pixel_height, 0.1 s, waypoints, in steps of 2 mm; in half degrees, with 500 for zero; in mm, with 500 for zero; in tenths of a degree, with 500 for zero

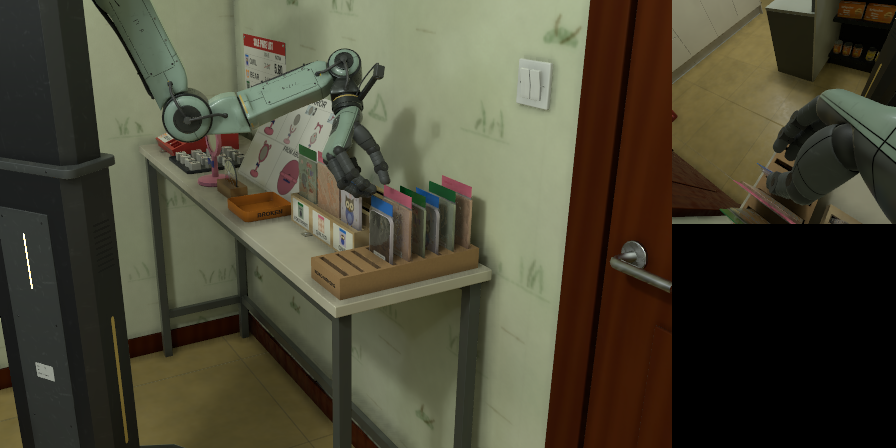R 75 427 1447, 59 76 -27, -69 30 -66, 26, tips 19 34 149, 30 79 149, 8 79 149, -13 49 80. Base. Camera 1472, 0 34 94, 100 1 0

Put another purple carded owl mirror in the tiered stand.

R374183522498506500501t500500500i500500500m502500500r500500500 B500500500
